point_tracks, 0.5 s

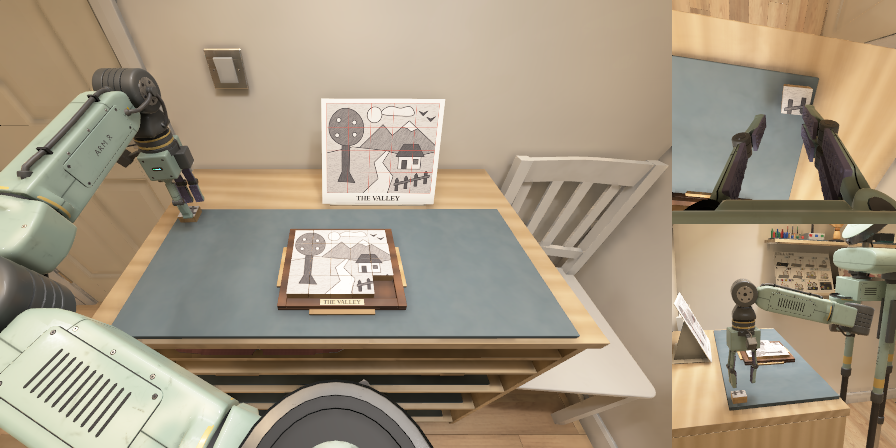R -342 -48 613, 1 70 71, -14 -70 70, 46. Base. Head 0 45. Camera 467, 0 -71 -70
0: (163.7, 156.7, 0.528)
1: (184.4, 211.8, 0.590)
2: (191.6, 193.4, 0.636)
base: (0.000, 0.000, 0.000)
head: (-0.001, 0.781)

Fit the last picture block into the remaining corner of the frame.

0: (154.7, 153.2, 0.541)
1: (173.7, 207.7, 0.602)
2: (184.4, 190.0, 0.648)
head: (-0.002, 0.783)
